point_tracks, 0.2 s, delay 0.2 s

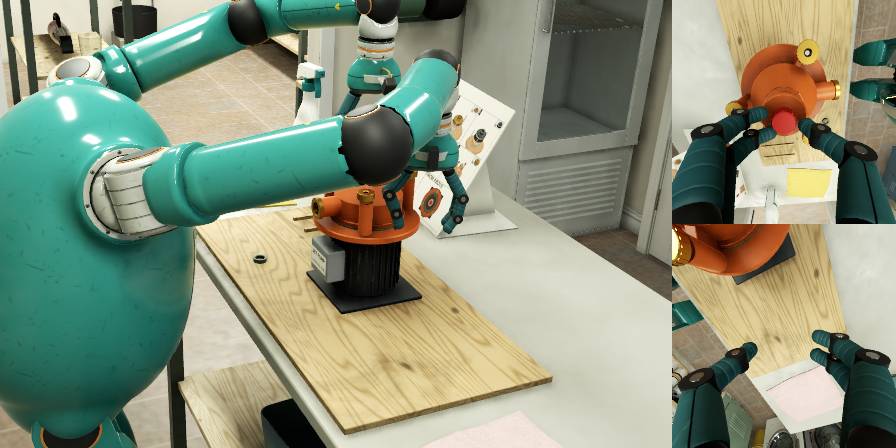R 136 -6 1438, -4 91 41, 100 1 7, 59, tips 0 -39 145, 12 38 147, -12 37 147. L 59 -141 1566, -4 91 42, -97 7 -24, 28, tips 0 25 144, 12 -26 147, -12 -15 144. Base. Camera 813, 4 -91 -42
0: (428.3, 146.6, 1.389)
1: (397.1, 219.1, 1.436)
2: (447.5, 219.5, 1.441)
3: (0.000, -0.039, 0.145)
4: (0.012, 0.038, 0.147)
5: (-0.012, 0.037, 0.147)
10: (373.5, 70.9, 1.516)
11: (356.1, 140.6, 1.560)
12: (383.2, 139.2, 1.572)
13: (0.000, 0.025, 0.144)
14: (0.012, -0.026, 0.147)
15: (-0.012, -0.015, 0.144)
base: (0.000, 0.000, 0.000)

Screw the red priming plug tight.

0: (428.7, 147.1, 1.388)
1: (397.3, 219.6, 1.434)
2: (448.1, 220.0, 1.440)
3: (0.000, -0.038, 0.145)
4: (0.012, 0.039, 0.146)
5: (-0.012, 0.038, 0.147)
10: (354.0, 51.7, 1.513)
11: (327.5, 122.6, 1.553)
12: (373.9, 120.4, 1.573)
13: (0.000, 0.039, 0.145)
14: (0.012, -0.038, 0.146)
15: (-0.012, -0.039, 0.147)
